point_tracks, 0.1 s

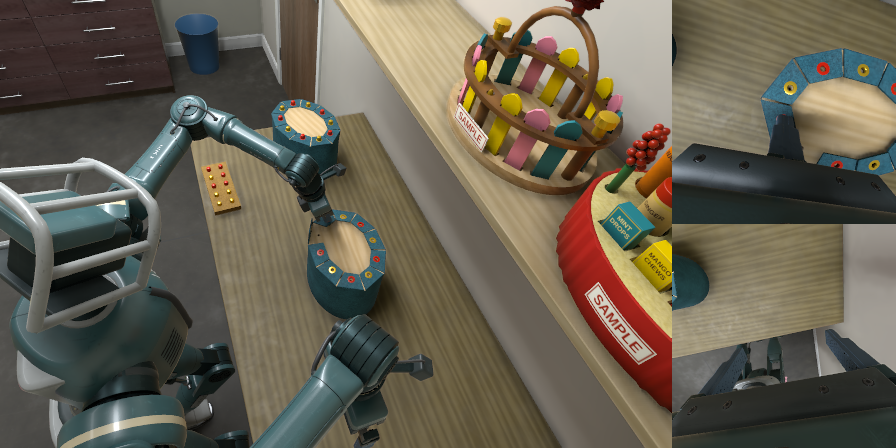R 17 268 641, -7 61 79, 33 76 -56, 110. L -26 -19 1153, 25 50 83, 34 76 -56, 0. Base. Camera 1080, 7 -61 -79
0: (355.0, 375.0, 0.547)
1: (331.9, 360.8, 0.678)
2: (362.1, 447.1, 0.605)
10: (312.5, 191.0, 1.053)
11: (326.7, 218.7, 1.147)
12: (324.3, 213.1, 1.158)
base: (0.000, 0.000, 0.000)

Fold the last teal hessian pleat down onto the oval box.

0: (354.6, 374.9, 0.546)
1: (331.6, 360.7, 0.677)
2: (361.7, 447.1, 0.605)
10: (298.6, 182.1, 1.049)
11: (314.1, 210.6, 1.143)
12: (311.8, 205.1, 1.154)
